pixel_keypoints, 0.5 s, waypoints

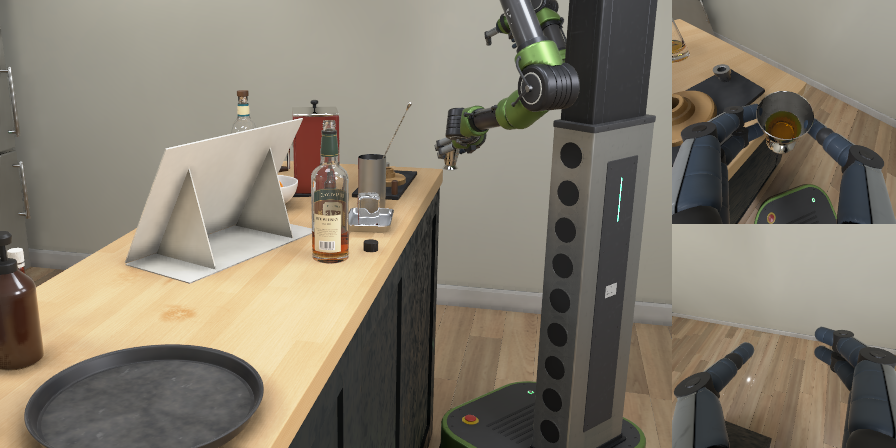R 551 -604 2678, -4 27 96, 100 -1 5, 67, tips 0 -43 145, 12 42 146, -12 42 146. L 331 -207 2298, -25 24 94, 95 -10 28, 44, tips 0 31 145, 12 -32 146, -12 -28 146. Base. Camera 1491, -1 -96 -29

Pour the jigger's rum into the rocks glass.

R673200499649228499678228499t500500500i500501500m500501500 L631369499622389499606391500t500491498i500509498m500508498 B534447464
